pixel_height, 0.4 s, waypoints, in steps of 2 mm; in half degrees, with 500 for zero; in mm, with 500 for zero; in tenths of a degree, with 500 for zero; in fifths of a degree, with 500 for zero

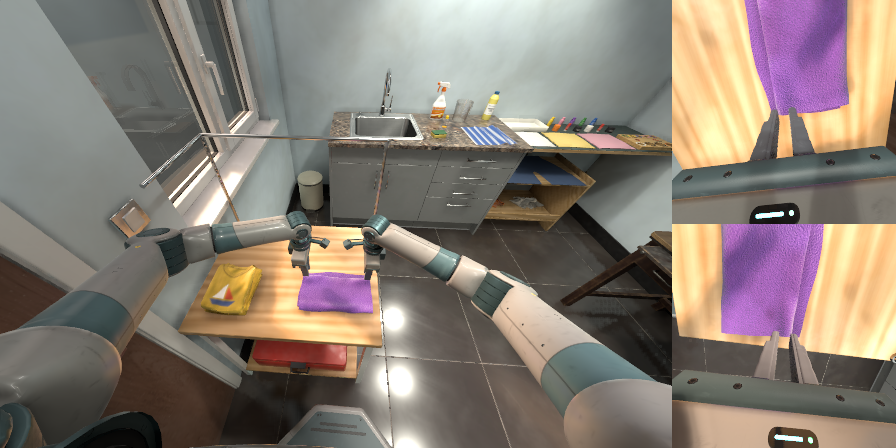R 121 746 469, 0 100 3, 7 -3 100, 18. L -116 747 487, 0 100 3, -7 4 -100, 18. Base. Head 4 45. Camera 1628, 0 71 70, 100 0 0

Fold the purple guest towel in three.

R366282439504500499497 L305278438503500500497 B500500500 E500500
